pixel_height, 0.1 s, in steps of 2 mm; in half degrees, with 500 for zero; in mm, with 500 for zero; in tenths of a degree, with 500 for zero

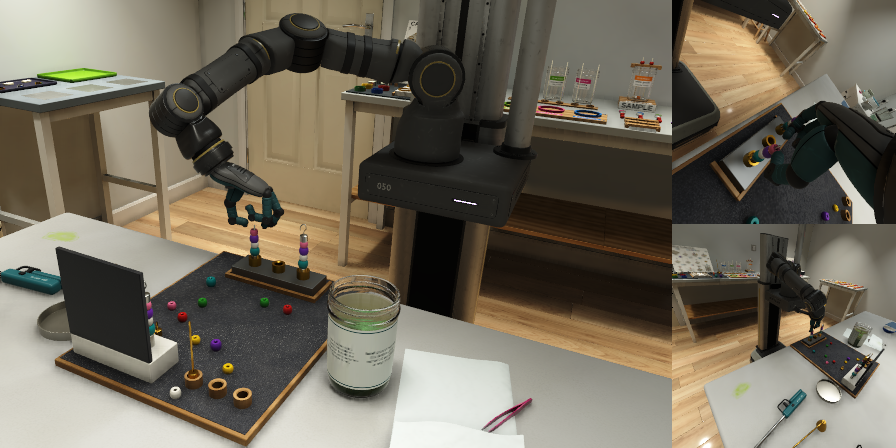R -115 365 807, 5 100 -1, 98 -5 -22, 12, tips 15 22 90, 15 56 91, 5 37 61. Base. Camera 1201, 2 40 92, 100 -4 0

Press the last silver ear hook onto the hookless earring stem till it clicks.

R254228418500500500501t500500500i500500500m500500500 B500500500
